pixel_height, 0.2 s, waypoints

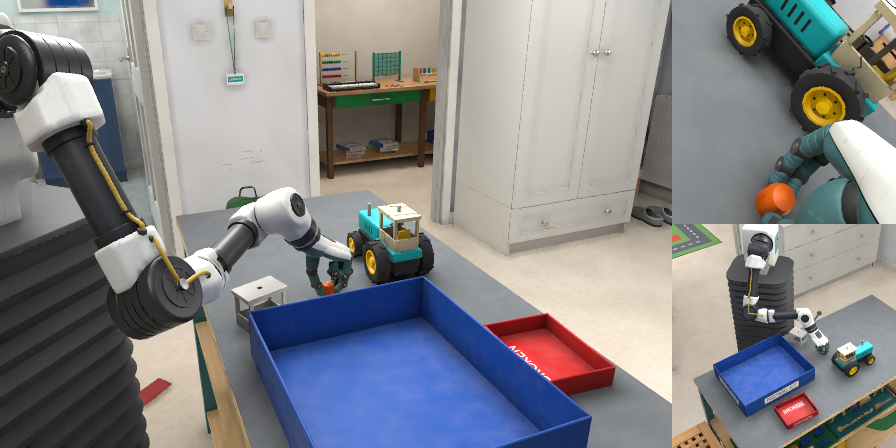R -26 541 1023, 0 100 1, 82 0 57, 19, tips 15 30 124, 24 65 125, 6 63 125, -10 43 56, -22 42 51. Base. Camera 561, -1 37 93, 100 2 0

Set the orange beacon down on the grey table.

R327286022500500500498t500499500i500501500m500501500r500500500l500500500 B500500500
